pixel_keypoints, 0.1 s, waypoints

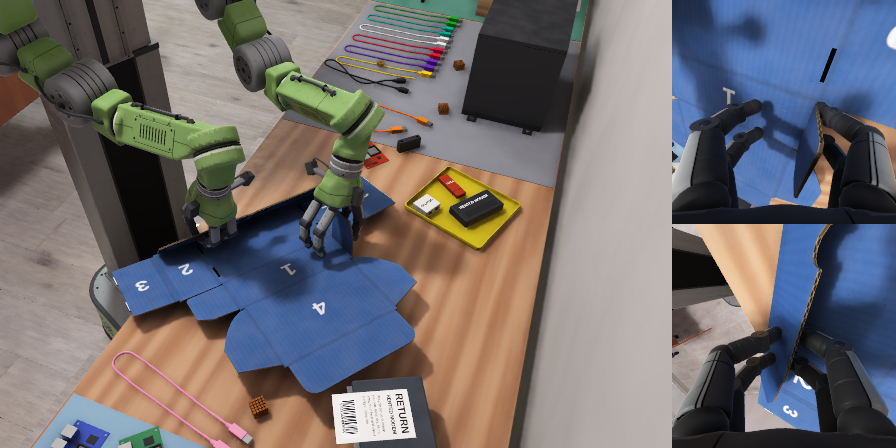R -247 20 1153, -22 55 80, 69 67 -27, 0, tips 17 -8 142, 18 6 142, -18 -1 141, -18 -17 145. L -15 35 1131, -21 86 47, 69 -21 69, 58, tips 18 41 147, 18 -33 146, -18 -33 146, -18 34 146. Base. Camera 891, 3 -69 -72

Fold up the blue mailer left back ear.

R380456499376506500382516499t501518489i500472481m500479484r500540477 L503411477487493470467498471t503465491i500500500m500500500r500491499 B500500500
